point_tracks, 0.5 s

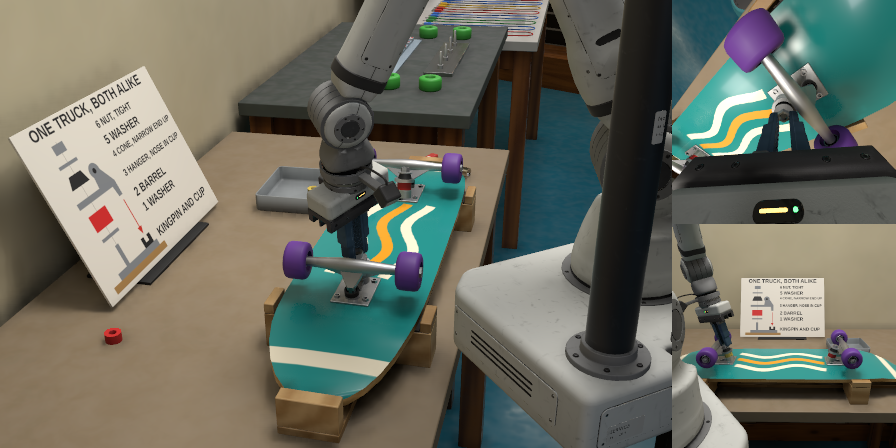R 27 34 1177, 9 77 63, -74 48 -47, 13. Base. Camera 1489, -3 -90 -43
0: (346.5, 179.1, 1.101)
1: (362.0, 240.8, 1.184)
2: (345.1, 252.3, 1.169)
base: (0.000, 0.000, 0.000)

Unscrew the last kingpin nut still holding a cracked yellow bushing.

0: (346.2, 179.1, 1.100)
1: (364.8, 237.7, 1.189)
2: (341.5, 255.2, 1.164)
